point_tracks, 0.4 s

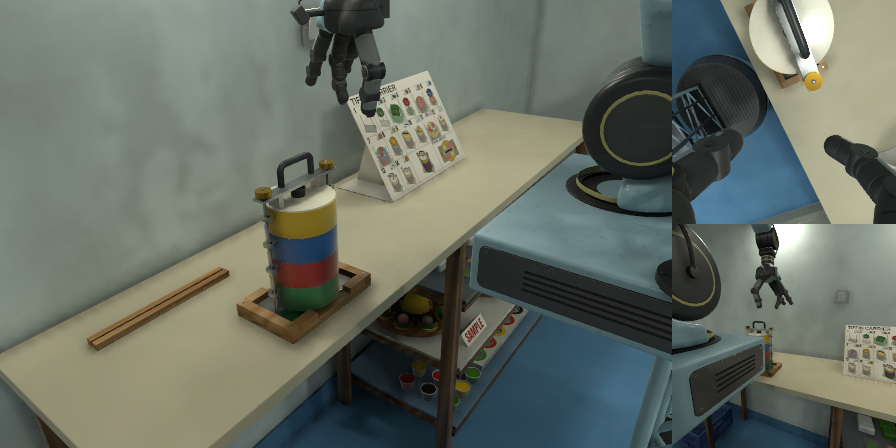R 32 -216 897, 5 89 44, -40 -39 83, 75, tips 0 -50 176, 30 125 157, 0 48 178, -30 125 157. Base. Camera 592, -4 -89 -45
0: (351.4, 20.3, 0.844)
1: (366.4, 101.2, 0.858)
2: (342.0, 90.5, 0.937)
3: (0.000, -0.050, 0.176)
4: (0.030, 0.125, 0.157)
5: (0.000, 0.048, 0.178)
6: (-0.030, 0.125, 0.157)
base: (0.000, 0.000, 0.000)

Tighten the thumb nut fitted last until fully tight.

done
